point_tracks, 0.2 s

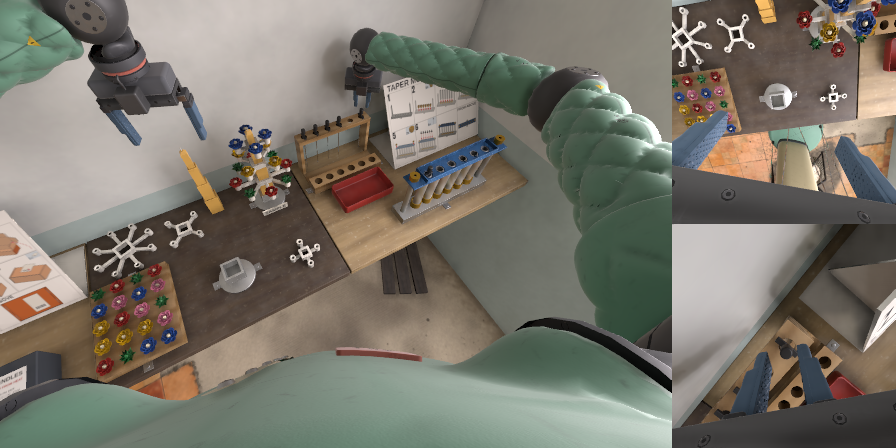R 89 -415 983, 3 33 94, 99 14 -8, 28. L -311 -166 534, 0 52 85, 99 -10 6, 110. Base. Camera 841, 0 -52 -85
0: (363.1, 72.6, 0.870)
1: (354.1, 100.9, 0.985)
2: (367.9, 102.3, 0.981)
10: (127.6, 70.6, 0.431)
11: (203.2, 130.8, 0.538)
12: (131.1, 136.5, 0.530)
base: (0.000, 0.000, 0.000)

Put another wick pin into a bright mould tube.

0: (363.8, 72.6, 0.870)
1: (354.6, 100.8, 0.985)
2: (368.5, 102.3, 0.981)
10: (128.1, 70.6, 0.431)
11: (203.5, 130.8, 0.537)
12: (131.3, 136.4, 0.529)
